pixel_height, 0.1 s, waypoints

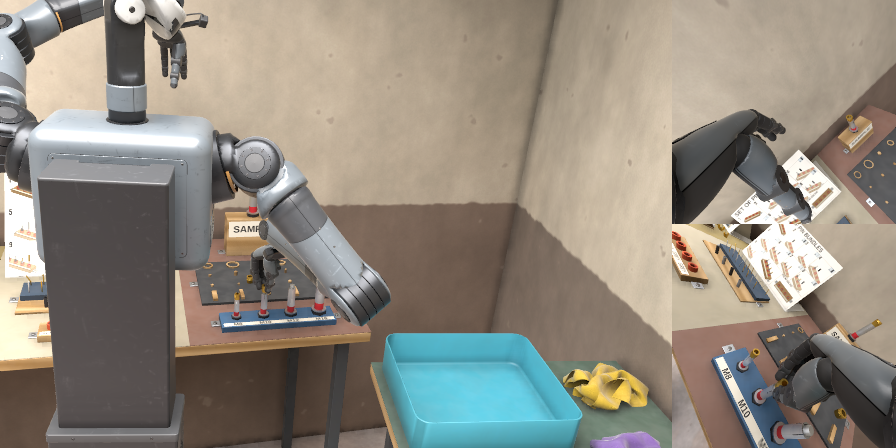R -107 778 1464, 2 100 3, -68 -1 74, 8, tips 17 35 124, 25 59 125, 6 59 125, -13 42 58. L -367 328 1664, 0 100 0, 11 0 -99, 96, tips 17 13 122, 29 -106 123, 6 -107 125, -18 -107 121. Camera 875, 3 38 92, 100 -9 0

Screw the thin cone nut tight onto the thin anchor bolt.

R265284096496500502492t500500500i500500500m500499500r500499501 L176077547
